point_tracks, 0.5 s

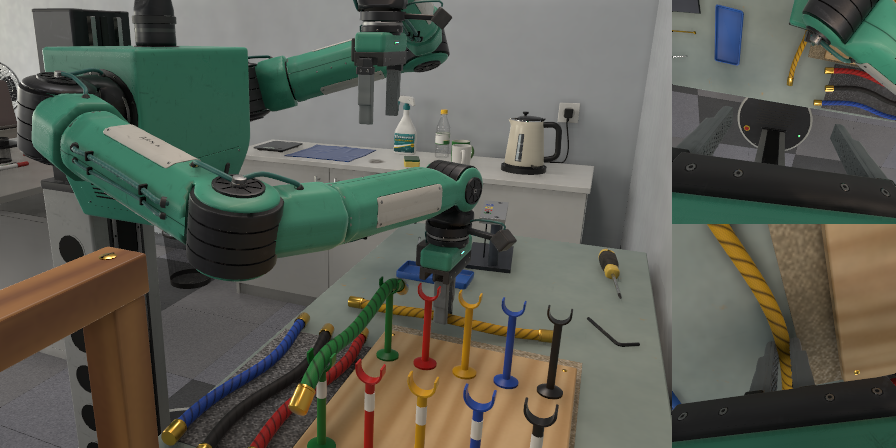R 171 142 952, 0 95 30, -48 26 -84, 14. L 70 -179 953, -1 95 30, -41 27 -87, 110. Camera 448, 1 -95 -30
0: (446.6, 240.8, 0.917)
1: (445.6, 307.8, 0.966)
2: (438.6, 315.9, 0.938)
10: (381.0, 32.3, 0.917)
11: (364.0, 115.6, 0.896)
12: (391.9, 107.0, 1.010)

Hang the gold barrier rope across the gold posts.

0: (450.1, 195.3, 0.895)
1: (447.0, 267.4, 0.940)
2: (442.5, 271.6, 0.923)
10: (360.4, 32.0, 0.958)
11: (343.6, 111.7, 0.937)
12: (372.7, 103.9, 1.051)
